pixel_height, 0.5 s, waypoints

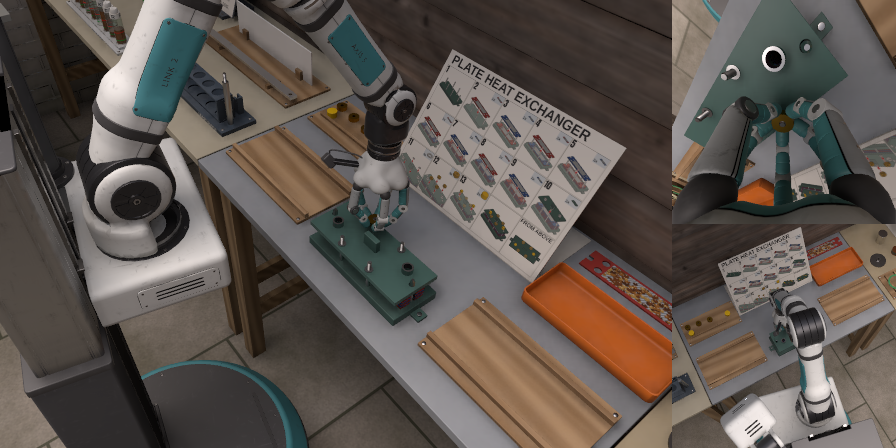R 91 802 809, -4 99 -11, 89 9 45, 20, tips 0 -19 147, 17 -5 146, 10 14 145, -13 14 146, -19 -7 147. Base. Camera 886, 1 71 70, 100 -2 0

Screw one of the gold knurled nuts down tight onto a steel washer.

R375217085495616487485t500515491i480506488m489486490r515486488l522508485 B500500500
